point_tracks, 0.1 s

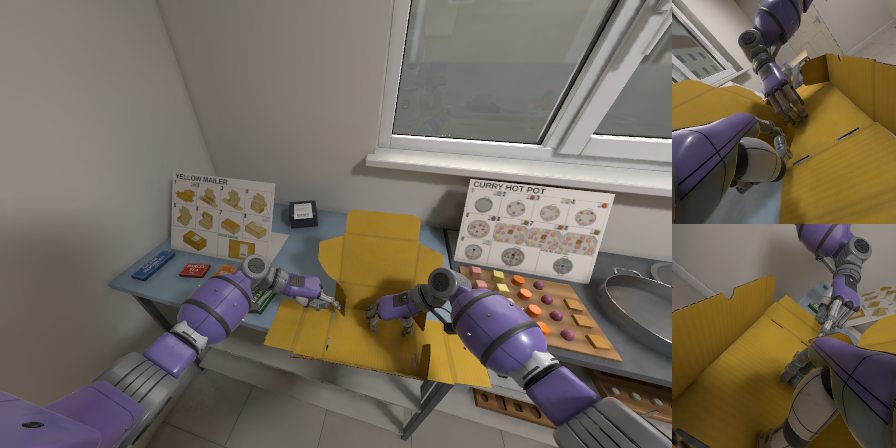R 142 288 612, -1 80 60, -99 -11 13, 65, tips 17 4 125, 21 83 125, 4 85 125, -12 86 122. L -51 240 653, 31 71 64, -95 25 18, 0, tips 33 -78 94, 29 -108 122, 6 -40 64, -10 -38 59. Base. Camera 1395, 0 -80 -60
0: (394.5, 302.7, 0.540)
1: (402.9, 330.9, 0.607)
2: (371.5, 325.7, 0.618)
3: (0.017, 0.004, 0.125)
4: (0.021, 0.083, 0.125)
5: (0.004, 0.085, 0.125)
6: (-0.012, 0.086, 0.122)
10: (300.8, 283.3, 0.577)
11: (314.2, 306.0, 0.655)
12: (320.7, 304.7, 0.651)
13: (0.033, -0.078, 0.094)
14: (0.029, -0.108, 0.122)
15: (0.006, -0.040, 0.064)
16: (-0.010, -0.038, 0.059)
base: (0.000, 0.000, 0.000)

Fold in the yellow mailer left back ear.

0: (394.8, 306.3, 0.545)
1: (399.8, 333.6, 0.613)
2: (374.2, 329.2, 0.622)
3: (0.015, 0.014, 0.124)
4: (0.021, 0.082, 0.125)
5: (0.004, 0.084, 0.125)
10: (309.3, 287.1, 0.586)
11: (322.7, 305.4, 0.671)
12: (329.0, 304.0, 0.667)
14: (0.029, -0.110, 0.122)
15: (0.005, -0.040, 0.064)
16: (-0.010, -0.037, 0.058)
